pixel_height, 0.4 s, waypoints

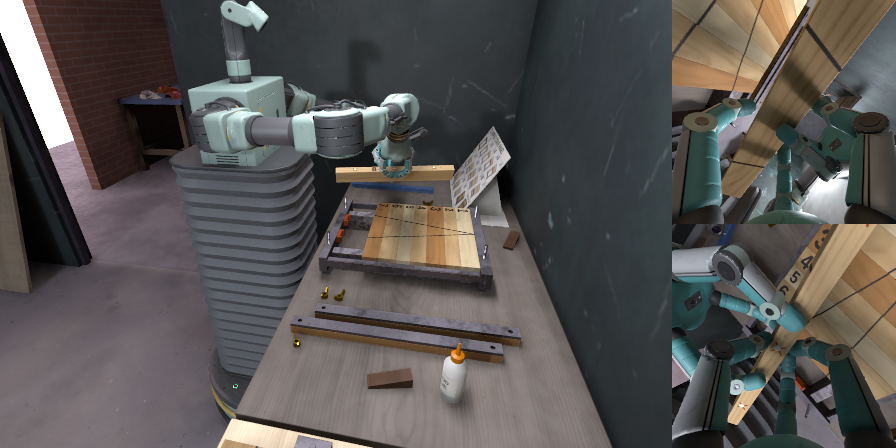R 164 409 1078, 3 88 48, -5 48 -88, 14, tips 0 -23 147, 8 9 142, -5 9 143. L 166 407 1096, -2 41 -91, 86 -46 -23, 73, tips 0 45 147, 38 -22 146, -39 -22 146. Base. Camera 663, -1 48 88, 100 3 0

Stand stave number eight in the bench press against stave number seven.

R393171254500500500486t500519492i493489494m507483492 L393169256500500500485t500491500i493503500m507503500 B500500500
